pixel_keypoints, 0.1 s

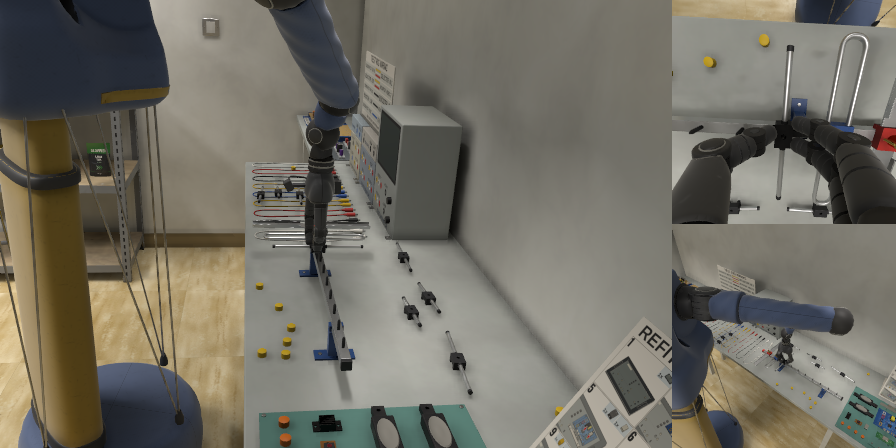R -46 41 1457, -6 93 36, -13 -36 92, 18, tips 0 -21 175, 15 19 178, -15 19 178. Base. Camera 676, 6 -93 -37

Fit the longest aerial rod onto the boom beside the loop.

R483455501481528505479523496t500522490i500480492m500481492 B500500500
